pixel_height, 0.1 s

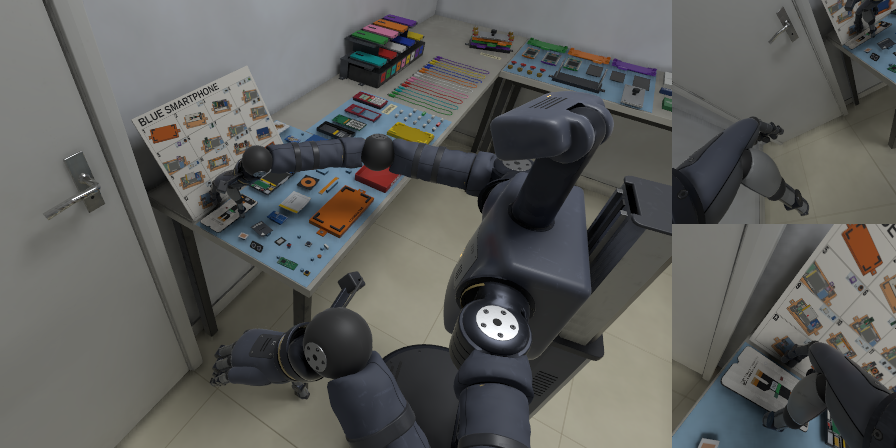R -248 771 849, -1 100 0, -83 -1 55, 80, tips 15 -1 124, 23 95 125, 6 95 125, -10 40 66, -22 39 59. L -64 581 274, 0 100 0, 93 0 -37, 96, tips 15 12 123, 21 -106 124, 4 -106 125, -13 -107 122, -28 -104 102. Base. Camera 800, 5 69 72, 100 -7 0

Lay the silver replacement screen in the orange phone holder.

R228207023500500500499t500500500i500500500m500500500r500500500l500500500 L266375219 B500500500
